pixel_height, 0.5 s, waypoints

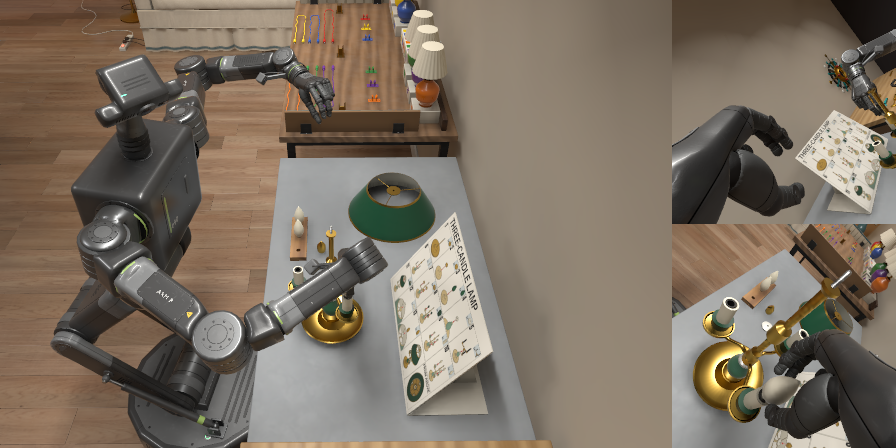R 25 956 808, 0 100 1, -12 -1 99, 33, tips 15 22 124, 24 71 126, 6 71 125, -10 41 65, -21 39 59. L -42 802 1287, 39 70 -59, -39 71 59, 40, tips 15 -19 125, 23 -74 126, 6 -74 125, -10 -40 66, -21 -39 60. Base. Camera 1197, 0 69 73, 100 0 0

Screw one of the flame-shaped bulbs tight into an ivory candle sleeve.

R347283242499516500489t501509498i499493499m500496499r500500499l500501499 L321115395t500500500i500500500m500500500r500499499l499500499 B500500500
